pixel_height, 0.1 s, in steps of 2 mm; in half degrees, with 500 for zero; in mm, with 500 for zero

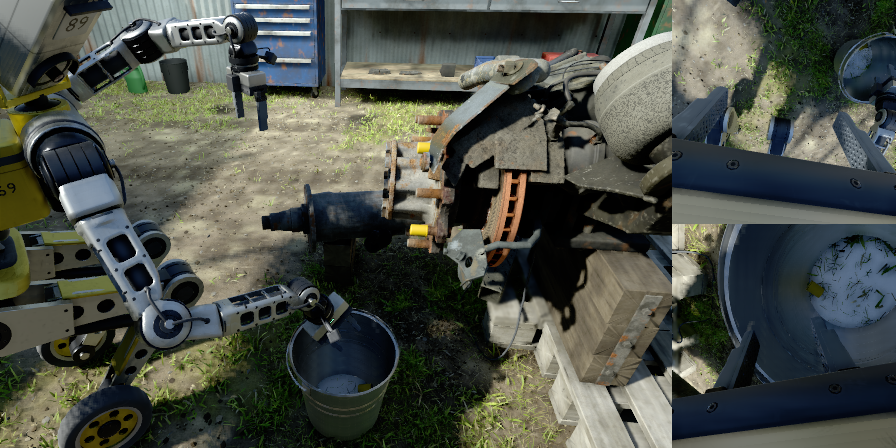R 26 805 696, 48 86 18, -67 49 -55, 55. L -215 355 1007, 0 100 0, 62 0 -78, 110. Camera 1096, 0 56 83, 100 0 0

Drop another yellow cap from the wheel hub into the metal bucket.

R347325164497499491500 L250118371
